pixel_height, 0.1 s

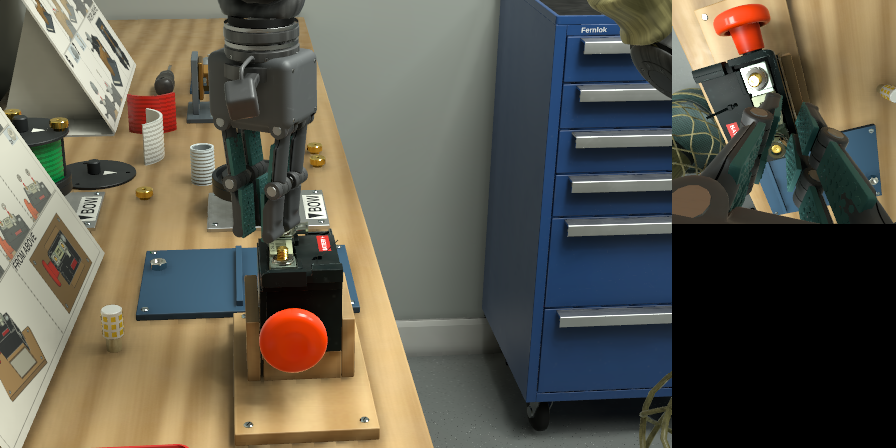R -60 370 933, 1 100 0, -89 1 46, 16. Camera 525, 0 38 93, 100 0 0

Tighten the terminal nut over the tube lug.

R258209155500545500484
